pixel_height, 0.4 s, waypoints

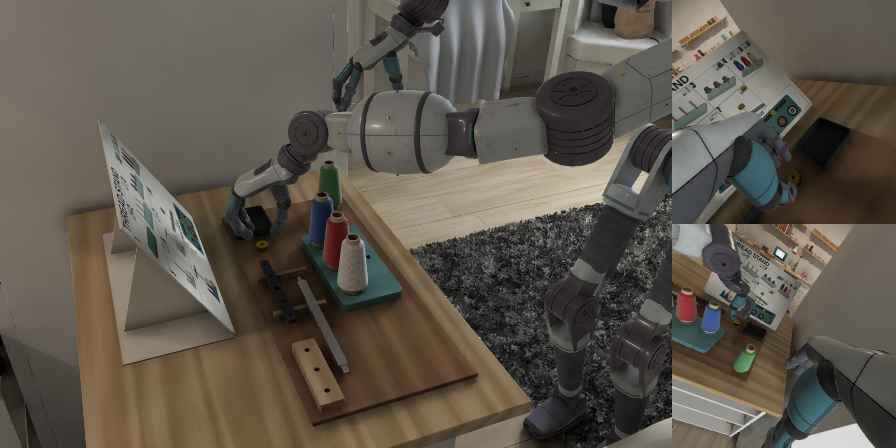R 80 603 1444, -1 100 0, -98 -1 -21, 119, tips 21 -14 152, 30 130 154, 6 130 155. L -153 745 1138, 0 100 -1, 100 0 0, 33, tips 22 -31 153, 34 -85 154, 9 -85 155. Camera 807, 0 54 84, 100 0 0

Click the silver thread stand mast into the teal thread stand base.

R371102204t500500500i500500500m500500500 L261234045500500500493t500495500i500504500m500505500
